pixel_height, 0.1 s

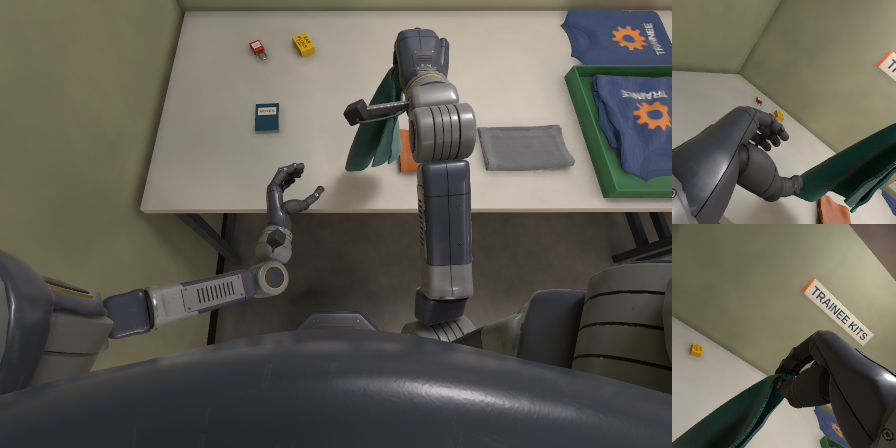R 111 438 459, 0 82 58, -1 -58 82, 0, tips 16 44 123, 19 58 126, 4 57 125, -12 51 122, -27 53 109. L -60 643 353, 71 21 68, 67 13 -73, 50, tips 15 -14 124, 21 -79 125, 4 -79 125, -13 -79 122, -28 -82 110. Base. Head 0 69. Camera 855, 0 93 36, 100 0 0

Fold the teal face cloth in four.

R399068417t502522489i500482493m500493497r500501500l500501500 L310179211499497494501t500500500i500500500m500500500r500501500l500500500 B500500500
